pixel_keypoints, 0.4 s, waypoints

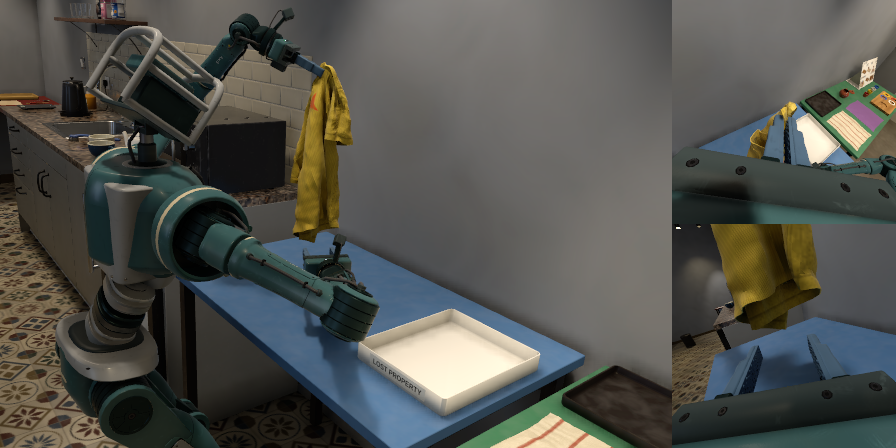R -44 73 1513, -23 -32 92, 97 -2 23, 59. L -41 -377 1456, 88 48 5, -11 30 -95, 4. Base. Camera 1507, 5 -95 -31

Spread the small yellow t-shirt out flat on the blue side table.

R483574517463542518493541513 L440235500482272503483271498
